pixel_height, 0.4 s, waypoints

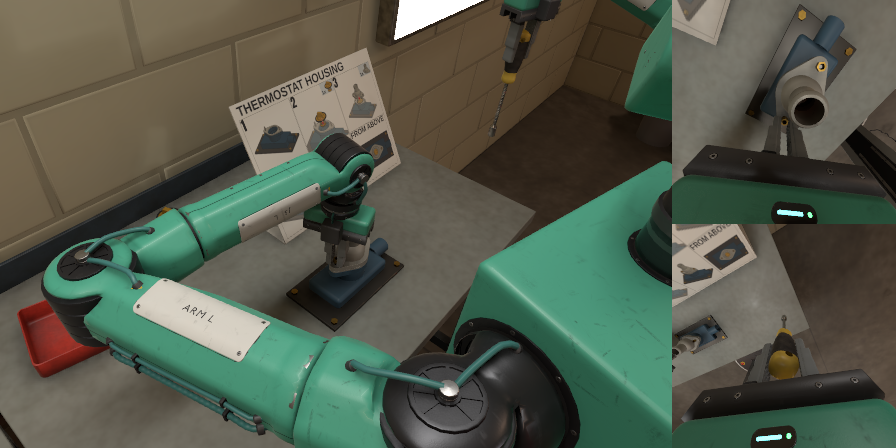R 376 375 930, 0 100 0, 83 0 56, 33. L 39 635 608, 1 100 1, 94 0 -35, 9. Base. Camera 738, 4 67 74, 100 -6 0

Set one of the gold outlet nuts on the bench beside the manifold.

R516052364500500500490 L336256105500458500491
